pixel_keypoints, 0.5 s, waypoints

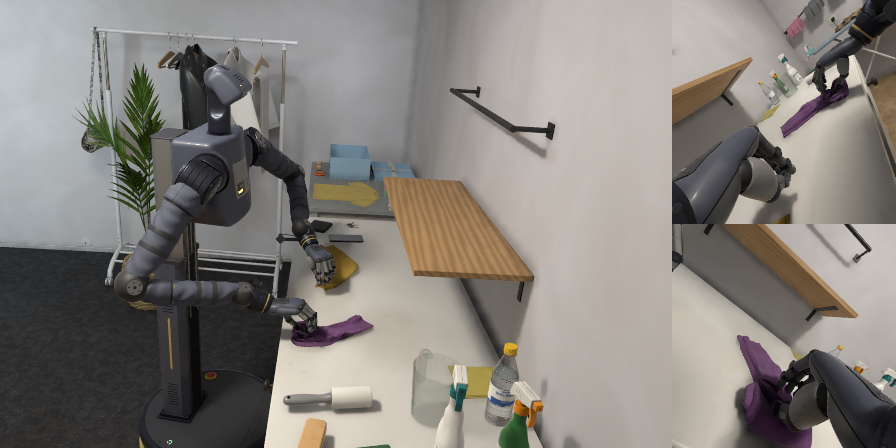R -90 314 1730, 48 82 31, 88 -46 -16, 17, tips 15 32 124, 21 64 125, 4 64 125, -12 62 122, -28 65 109. L -54 203 1978, 15 99 1, -52 7 85, 0, tips 11 -42 122, 22 -47 124, 3 -51 126, -13 -51 122, -27 -53 109. Base. Camera 1042, 6 -93 -35

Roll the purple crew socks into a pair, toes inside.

R451603499465652499471649500t503530487i499483494m501491497r500497500l500496500 L478534500t500499500i500499500m500502499r500500500 B500500500
